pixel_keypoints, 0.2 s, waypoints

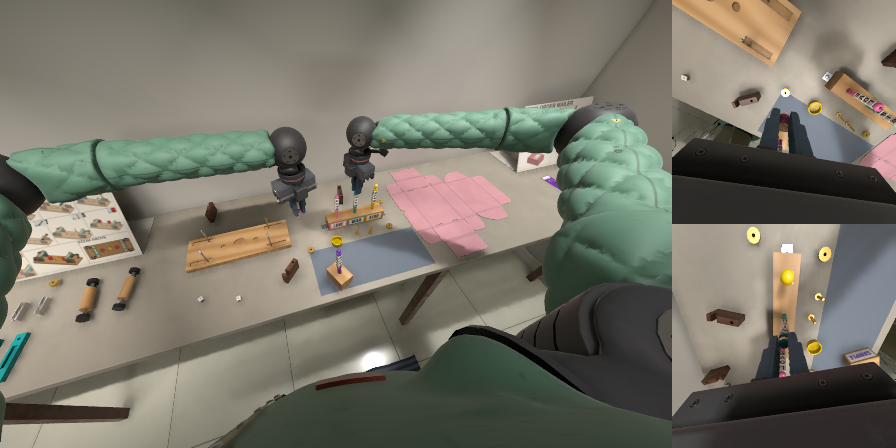R 73 -125 798, 0 65 76, 54 64 -55, 13. L -112 -42 677, 0 65 76, 81 -45 38, 13. Base. Head -17 49. Camera 693, 0 -65 -76

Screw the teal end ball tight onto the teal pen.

R522403501519444499520449503 L456430500466475497458480503 B500500500 E500500
